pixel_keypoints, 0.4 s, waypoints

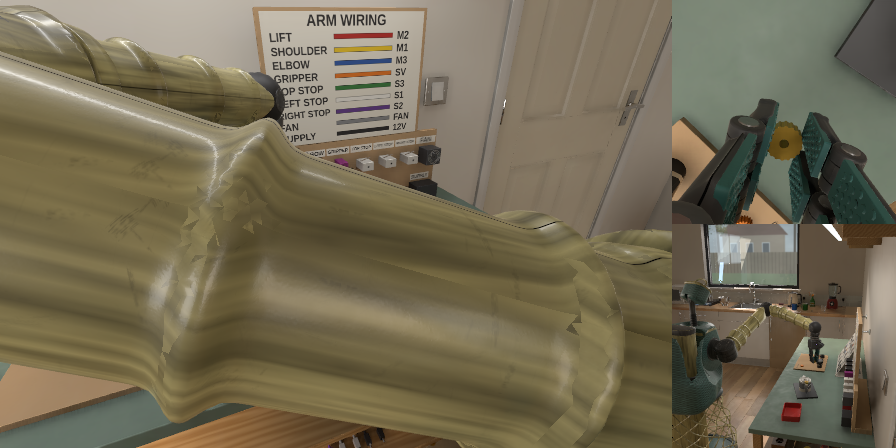R -121 -1 639, 4 88 47, 81 25 -53, 21. Camera 1263, -3 -88 -47

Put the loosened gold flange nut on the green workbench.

R431461551433536545443545548
